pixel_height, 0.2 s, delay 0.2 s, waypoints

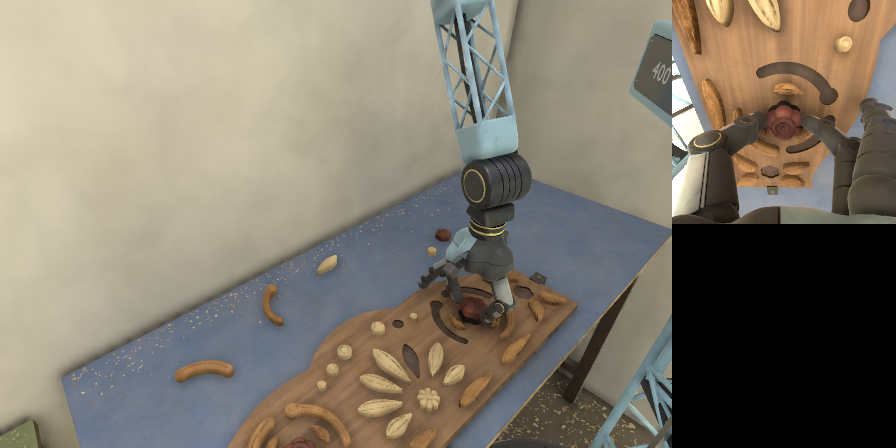R 252 600 578, 1 100 -2, -58 2 82, 46, tips 0 -35 176, 30 105 171, 0 33 178, -30 105 171. Base. Camera 661, -2 56 83, 100 4 0

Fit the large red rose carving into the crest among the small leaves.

R471307048500500500485t500504499i500500500m500494498r500500500 B500500501
